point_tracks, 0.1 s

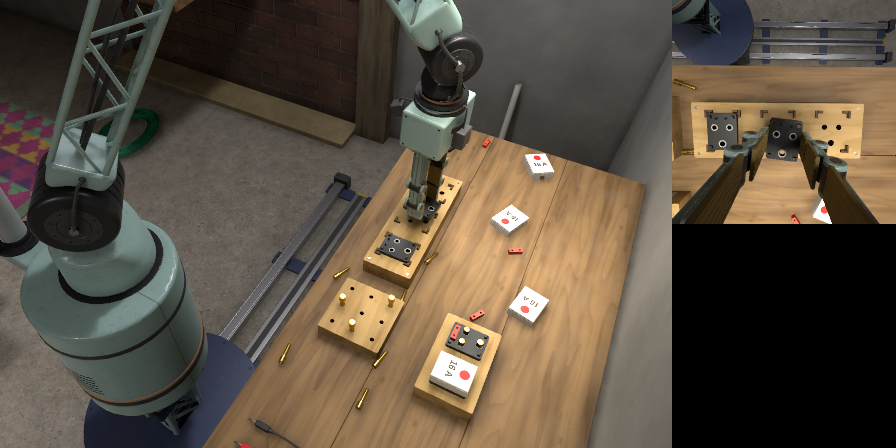R 177 -52 1104, 0 65 76, 58 -62 53, 49. Base. Camera 886, 0 -66 -75
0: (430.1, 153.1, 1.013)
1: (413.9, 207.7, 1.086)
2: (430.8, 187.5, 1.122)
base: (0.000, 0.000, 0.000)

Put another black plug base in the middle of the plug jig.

0: (425.9, 160.2, 1.020)
1: (412.2, 213.1, 1.094)
2: (423.8, 194.5, 1.128)
